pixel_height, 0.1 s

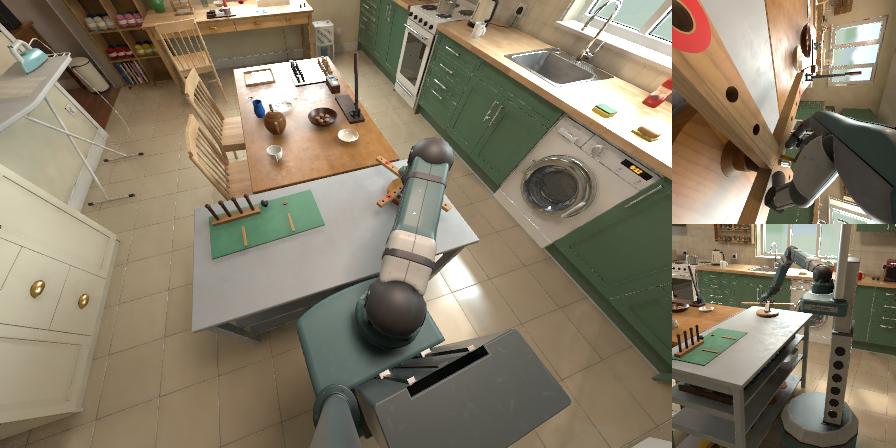R 369 803 780, 62 74 26, -38 0 92, 24, tips 14 20 107, 17 73 107, 6 45 64. Base. Head -22 57. Camera 907, 0 84 54, 100 0 0

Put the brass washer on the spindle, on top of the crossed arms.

R410179103500500500501t500500500i500501500m500500500 B500500500 E501500
